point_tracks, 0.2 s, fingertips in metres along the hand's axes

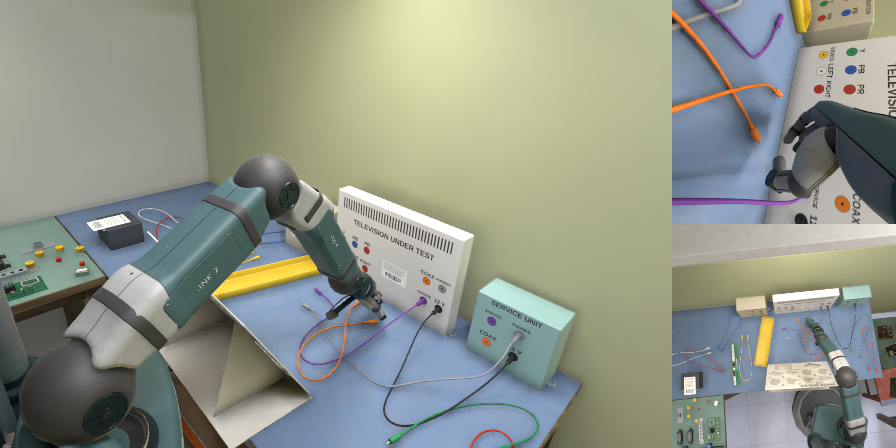R 121 227 1111, 60 71 37, -10 -39 92, 13, tips 17 28 106, 17 67 108, 6 44 74. Base. Camera 720, 5 -90 -43
0: (354.6, 280.0, 1.067)
1: (383.2, 314.2, 1.096)
2: (380.6, 306.9, 1.126)
3 thumb: (0.017, 0.028, 0.106)
4 index: (0.017, 0.067, 0.108)
5 middle: (0.006, 0.044, 0.074)
base: (0.000, 0.000, 0.000)

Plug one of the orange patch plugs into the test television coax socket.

0: (353.2, 282.8, 1.071)
1: (380.5, 317.2, 1.102)
2: (378.5, 309.5, 1.132)
3 thumb: (0.017, 0.027, 0.107)
